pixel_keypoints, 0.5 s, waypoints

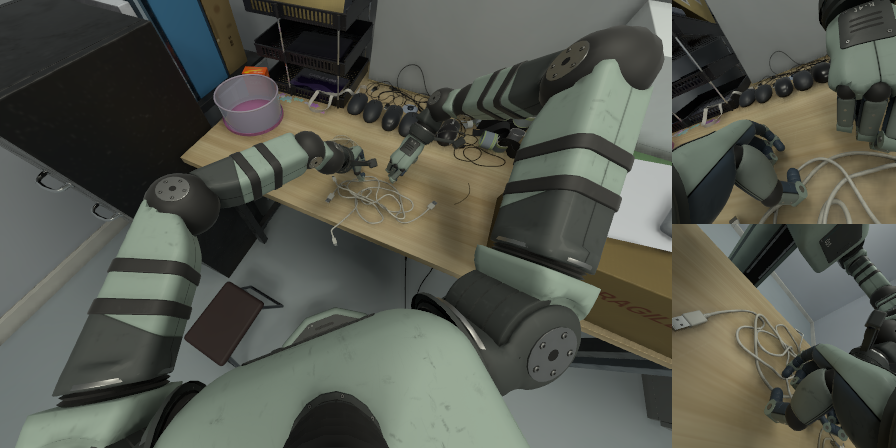R 174 -131 639, -8 45 89, -71 61 -37, 9, tips 14 24 91, 15 55 91, 5 36 62, -8 34 55. L 82 -157 661, 45 43 78, -9 90 -44, 17, tips 14 -19 90, 14 -60 92, 6 -37 62, -8 -33 55. Camera 1282, 0 -47 -88

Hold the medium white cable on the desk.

R566393528555431528549443521t500500500i500500500m500500499r500499500 L510376500526429497527410503t500500500i500500500m500500500r500499498
